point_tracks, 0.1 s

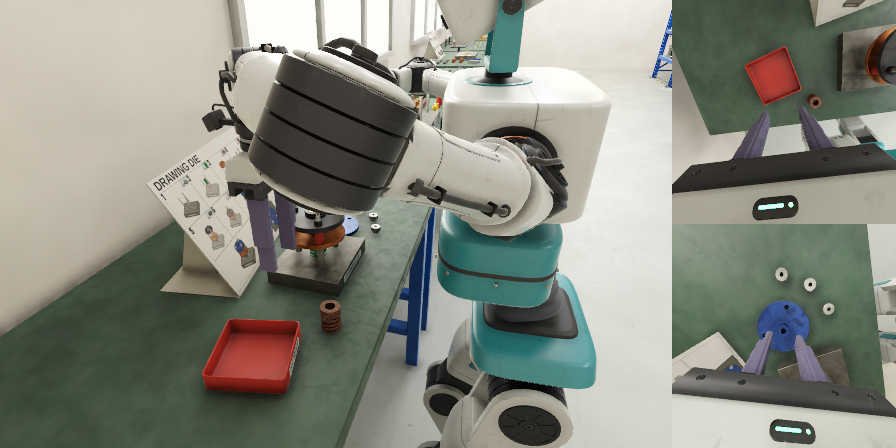R -4 -77 1120, 5 88 46, 64 33 -70, 42. L -87 42 630, 5 88 47, 35 -45 82, 54. Base. Camera 1394, -5 -88 -47
0: (331.2, 152.0, 1.064)
1: (326.5, 191.5, 1.141)
2: (341.0, 197.9, 1.098)
10: (268.1, 177.4, 0.574)
11: (288.5, 239.0, 0.661)
12: (266.0, 263.8, 0.600)
base: (0.000, 0.000, 0.000)

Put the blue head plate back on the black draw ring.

0: (331.7, 161.2, 1.076)
1: (326.9, 199.6, 1.154)
2: (341.1, 206.3, 1.111)
10: (268.2, 177.4, 0.574)
11: (288.5, 239.0, 0.661)
12: (266.0, 263.8, 0.600)
